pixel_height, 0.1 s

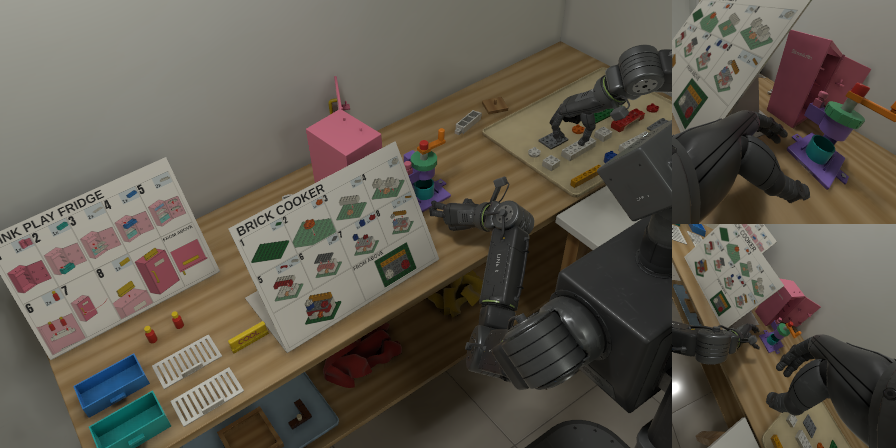R 390 876 1079, 0 100 0, -85 0 53, 30, tips 12 18 104, 20 60 105, 5 61 105, -8 34 55, -18 33 50. L 160 1109 1155, -10 51 85, 99 0 11, 66, tips 13 0 105, 20 -79 106, 5 -79 105, -8 -34 55, -18 -33 50. Base. Camera 1178, -7 70 71, 99 10 0

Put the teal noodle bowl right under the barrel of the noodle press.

done
